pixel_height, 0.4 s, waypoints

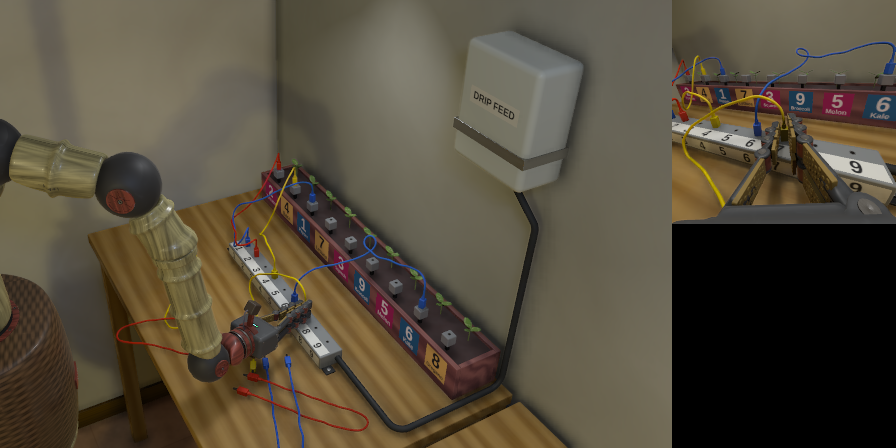R -43 1078 1259, 63 14 76, 77 0 -63, 11. Base. Camera 1141, 2 56 83, 100 -3 0

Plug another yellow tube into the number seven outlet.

R299308063500500500512 B500500500
